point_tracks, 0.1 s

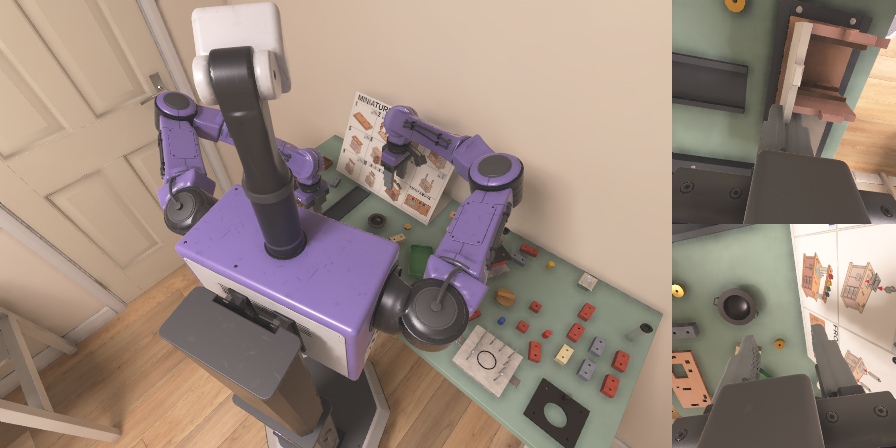R 183 -140 1032, 5 62 78, 69 -59 42, 51. L -63 -31 1054, 9 65 75, -70 58 -42, 5. Base. Camera 865, -5 -63 -78
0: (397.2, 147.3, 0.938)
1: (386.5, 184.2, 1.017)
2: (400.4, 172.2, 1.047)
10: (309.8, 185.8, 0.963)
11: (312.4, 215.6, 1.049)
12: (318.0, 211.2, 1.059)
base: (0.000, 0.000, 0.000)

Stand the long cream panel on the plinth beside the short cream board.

0: (397.3, 147.3, 0.939)
1: (386.6, 184.2, 1.017)
2: (400.5, 172.2, 1.047)
10: (310.3, 187.8, 0.970)
11: (313.2, 216.8, 1.056)
12: (317.7, 213.3, 1.065)
